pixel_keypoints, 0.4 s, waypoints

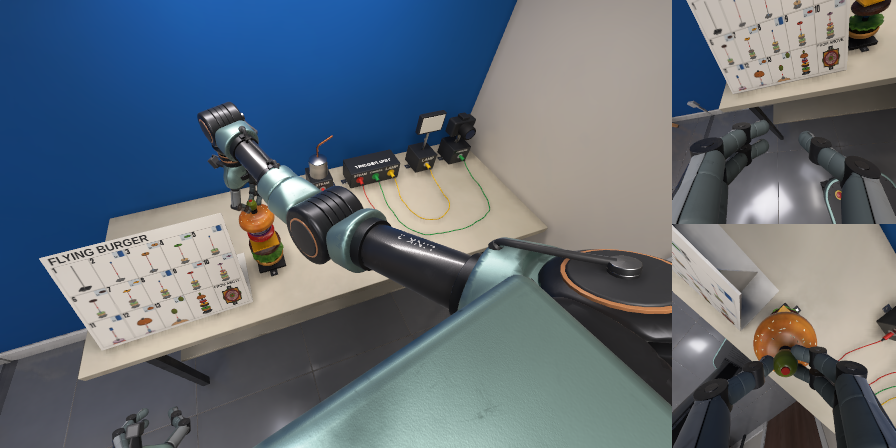R -225 -53 742, 0 62 79, 37 -73 57, 16, tips 0 -18 144, 12 15 146, -12 16 146. L -342 372 538, -36 -8 93, 93 -2 36, 32, tips 0 25 146, 12 -24 147, -12 -24 147. Base. Head -30 52. Camera 1700, 0 -61 -79

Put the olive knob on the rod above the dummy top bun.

R402416501410470513418467490t500519491i500483493m500484494 L304865499339782501304794497t500500500i500500500m500500500 B500500500
